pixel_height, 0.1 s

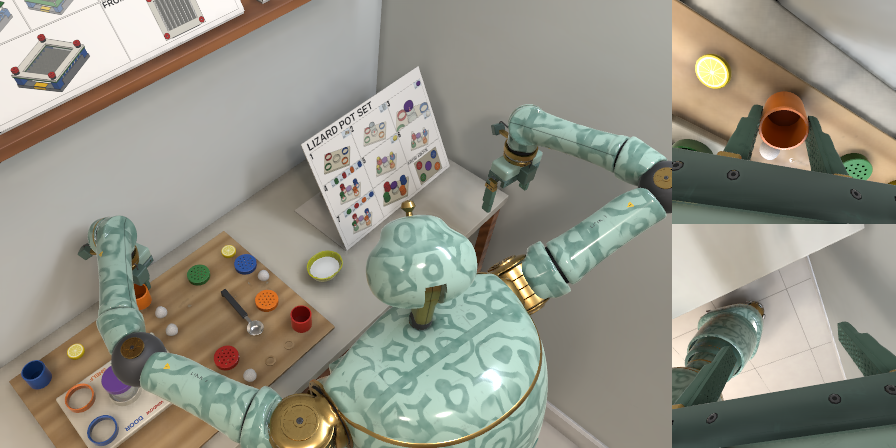R 391 1014 938, 0 100 -1, 81 1 58, 110. L -448 1147 756, -1 100 0, 44 1 90, 45. Base. Camera 1199, 0 77 64, 100 0 0

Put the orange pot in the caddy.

R505194185 L128299070500500500490
